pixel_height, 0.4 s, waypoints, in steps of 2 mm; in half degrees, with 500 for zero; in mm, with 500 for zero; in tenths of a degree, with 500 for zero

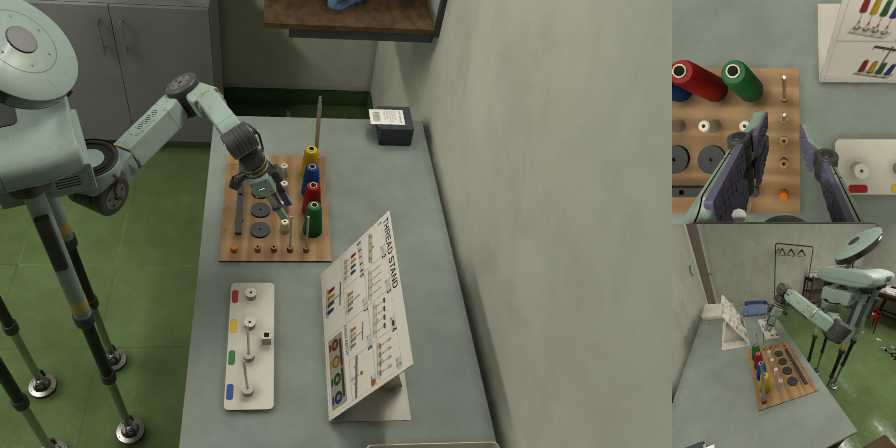R -43 1200 1117, 41 91 2, 6 0 -100, 32. Base. Camera 2187, 6 74 66, 100 -8 0

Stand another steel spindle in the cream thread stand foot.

R292223461500500500489 B500500500
